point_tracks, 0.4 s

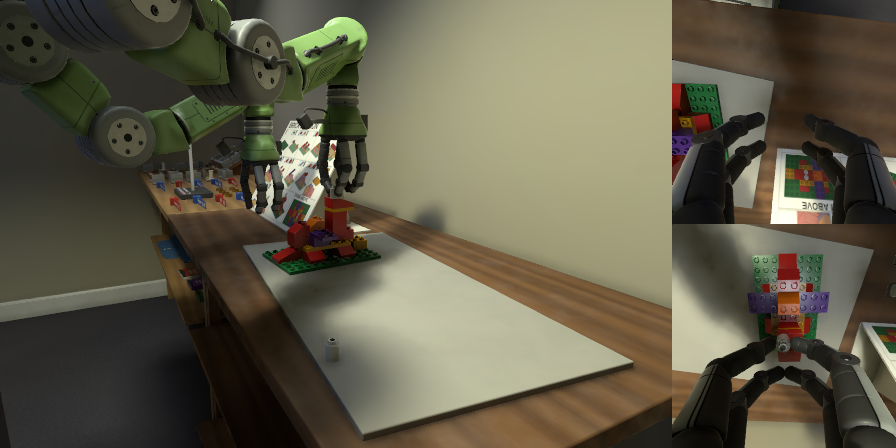R 12 -70 844, 0 97 23, -52 -19 83, 14, tips 18 -15 147, 18 14 146, -18 7 143, -18 -7 144. L -161 -43 965, 0 97 23, -52 -19 83, 42, tips 18 29 146, 18 -29 146, -18 -29 146, -18 29 146. Base. Camera 1018, 0 -97 -23
0: (341.4, 121.4, 0.817)
1: (346.1, 187.4, 0.830)
2: (336.6, 185.2, 0.858)
3: (0.018, -0.015, 0.147)
4: (0.018, 0.014, 0.146)
5: (-0.018, 0.007, 0.143)
6: (-0.018, -0.007, 0.144)
10: (258.3, 147.3, 0.937)
11: (255.4, 201.2, 0.991)
12: (266.3, 205.7, 0.939)
13: (0.018, 0.029, 0.146)
14: (0.018, -0.029, 0.146)
15: (-0.018, -0.029, 0.146)
16: (-0.018, 0.029, 0.146)
base: (0.000, 0.000, 0.000)

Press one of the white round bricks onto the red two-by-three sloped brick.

0: (341.2, 108.8, 0.798)
1: (347.6, 176.7, 0.808)
2: (334.8, 174.4, 0.842)
3: (0.019, -0.020, 0.146)
4: (0.018, 0.019, 0.146)
5: (-0.018, 0.017, 0.145)
6: (-0.018, -0.017, 0.146)
10: (258.3, 147.4, 0.937)
11: (255.4, 201.2, 0.990)
12: (266.3, 205.7, 0.938)
14: (0.018, -0.030, 0.146)
